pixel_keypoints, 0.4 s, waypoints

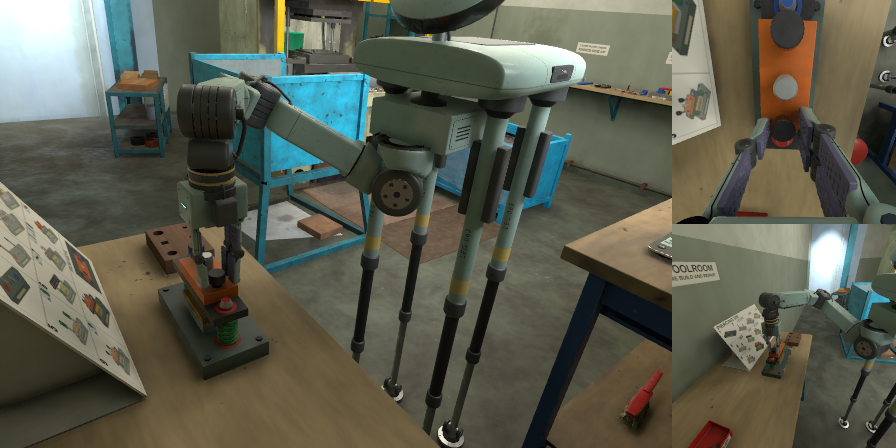R -185 73 686, -8 89 44, 79 -22 57, 32. Base. Camera 523, 7 -89 -44

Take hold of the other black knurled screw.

R376449490366568480394546500 B500500500
